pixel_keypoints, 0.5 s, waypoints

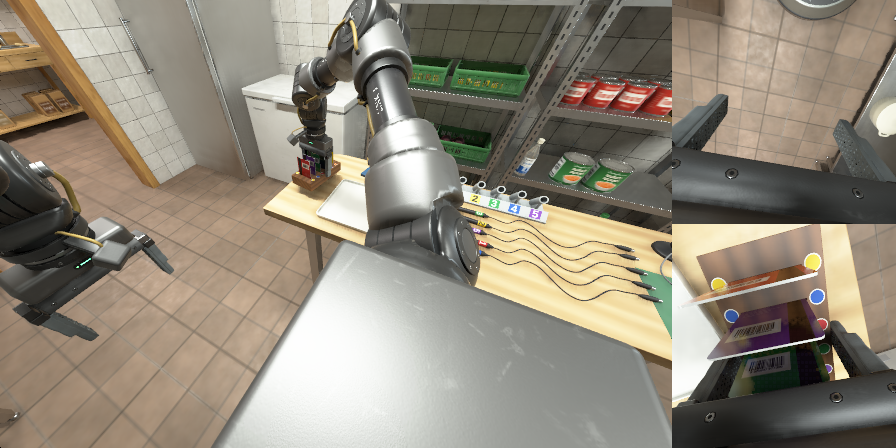R -67 -199 805, 0 70 71, -80 -43 42, 87. L -325 114 353, 0 70 71, -45 64 -63, 110. Camera 501, 0 -70 -71

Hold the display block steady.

R471378446485434455464421449 L252543603297655616348548576
